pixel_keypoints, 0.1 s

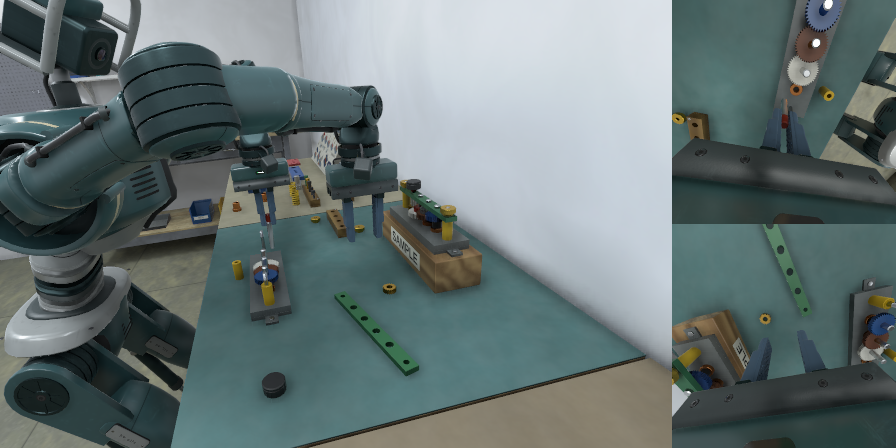R 49 14 643, 8 93 37, -97 15 -17, 37. L -144 -11 781, 9 92 38, -97 16 -17, 9. Base. Camera 384, -8 -92 -37

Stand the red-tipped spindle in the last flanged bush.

R522410500543507500511514500 L415419480420504481429502479 B500500500
